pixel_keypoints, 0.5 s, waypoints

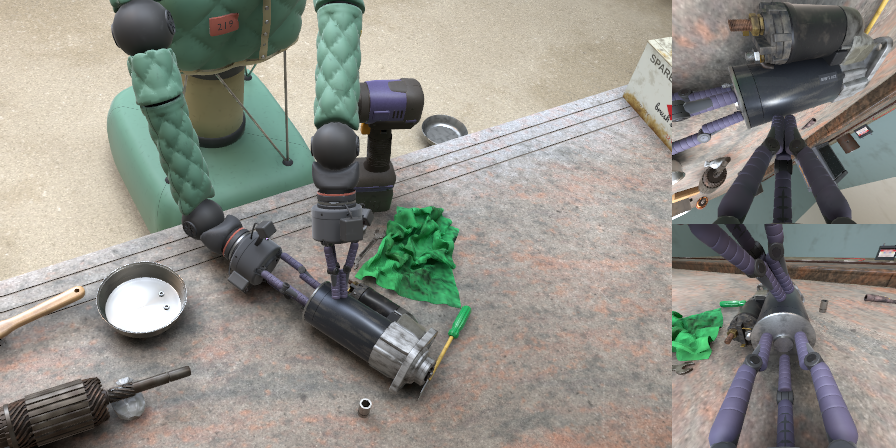R -47 126 1440, 80 55 -25, -39 15 -91, 31. L 4 113 1384, 2 98 20, 100 -1 -7, 2. Camera 1648, 11 -66 -74

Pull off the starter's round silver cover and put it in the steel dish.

R420550500477603497468611503 L499497505505602506495602505
